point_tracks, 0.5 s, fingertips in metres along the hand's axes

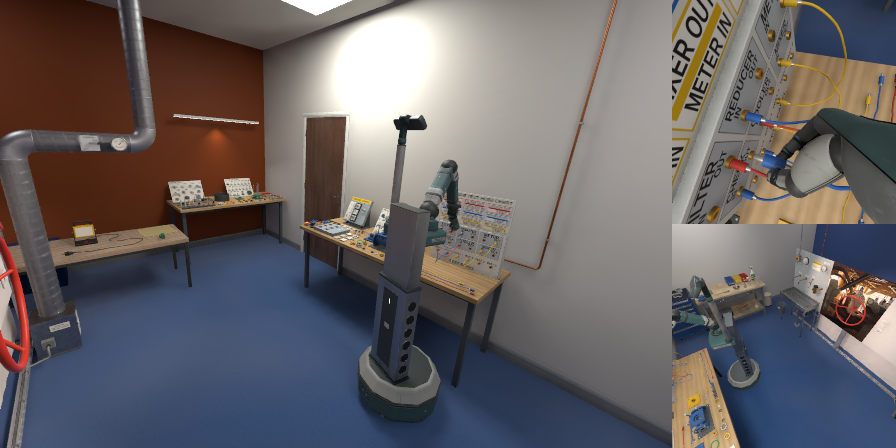R 901 30 2188, -1 32 95, 40 87 -29, 1, tips 16 36 124, 16 59 125, 7 45 63. Base. Camera 1711, 5 -96 -28
0: (456.8, 221.9, 2.074)
1: (449.7, 225.7, 2.191)
2: (451.1, 228.0, 2.185)
3 thumb: (0.016, 0.036, 0.124)
4 index: (0.016, 0.059, 0.125)
5 middle: (0.007, 0.045, 0.063)
base: (0.000, 0.000, 0.000)

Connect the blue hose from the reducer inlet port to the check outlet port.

0: (455.6, 234.8, 2.098)
1: (449.4, 237.8, 2.215)
2: (450.6, 240.1, 2.209)
3 thumb: (0.017, 0.052, 0.117)
4 index: (0.019, 0.043, 0.118)
